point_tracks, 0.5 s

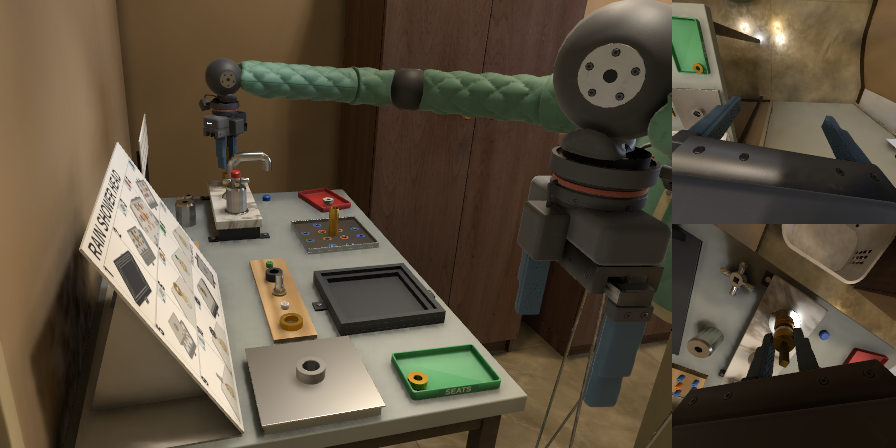R -275 -157 1352, -4 92 38, 49 -31 81, 26. L 180 92 429, -4 92 38, 9 38 -92, 110. Base. Camera 493, 5 -92 -38
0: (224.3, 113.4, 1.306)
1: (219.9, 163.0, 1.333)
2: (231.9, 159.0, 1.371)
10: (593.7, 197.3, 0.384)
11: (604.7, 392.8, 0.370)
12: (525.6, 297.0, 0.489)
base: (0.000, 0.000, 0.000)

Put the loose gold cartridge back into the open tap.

0: (224.7, 115.3, 1.307)
1: (223.4, 163.6, 1.345)
2: (228.7, 161.9, 1.361)
10: (593.9, 197.5, 0.384)
11: (604.8, 393.0, 0.370)
12: (525.7, 297.2, 0.489)
